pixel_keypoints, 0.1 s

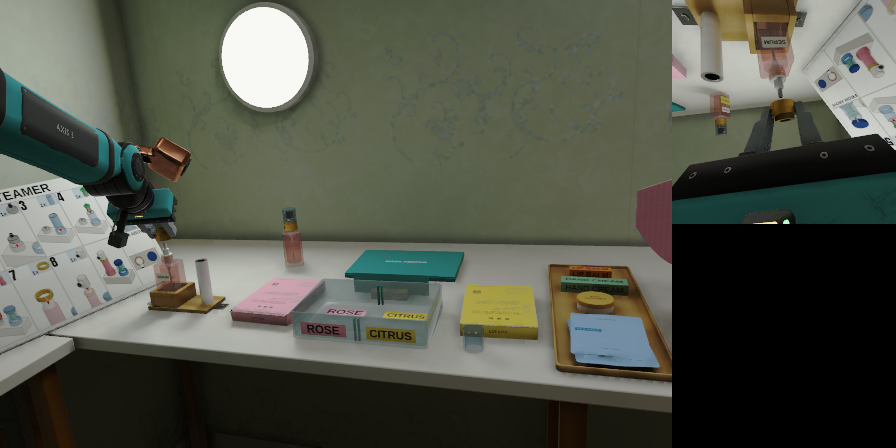R -347 14 1069, 8 46 88, -100 8 4, 30. Camera 1168, -9 -96 -25

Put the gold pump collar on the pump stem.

R303471501331515502322516500
